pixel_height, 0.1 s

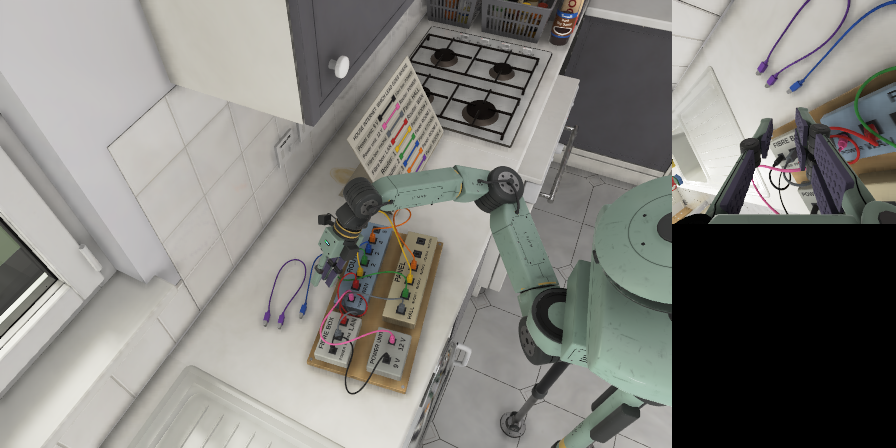R -94 1044 650, -42 86 -28, 71 51 49, 26. Base. Camera 1197, -5 79 61, 100 6 0

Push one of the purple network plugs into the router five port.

R300285118492546471500
